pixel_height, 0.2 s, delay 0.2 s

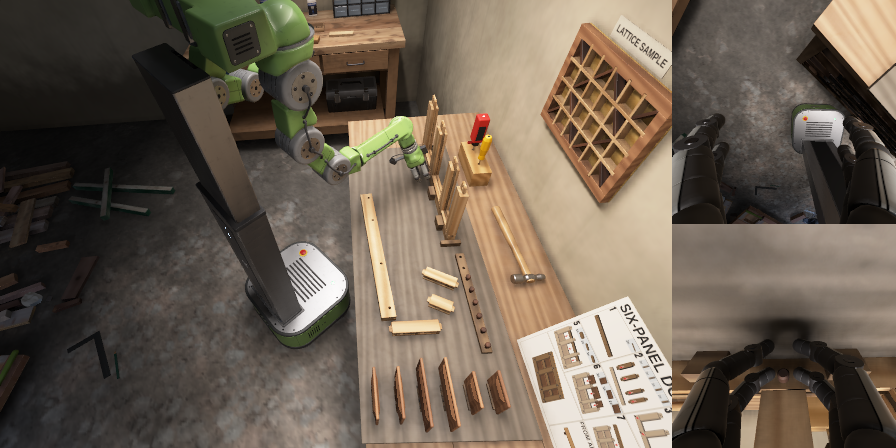R 274 951 982, 42 91 0, -1 1 100, 20, tips 19 -18 146, 18 18 147, -18 18 146, -18 -19 147. L -207 758 1350, 0 100 0, 65 0 -76, 126, tips 18 74 147, 18 -74 147, -18 -74 147, -18 74 147. Base. Camera 989, -6 78 62, 100 8 0

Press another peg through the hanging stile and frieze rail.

R414171053500500500501t500499500i500501500m500500500r500500500 L300088230500500500500 B500500500
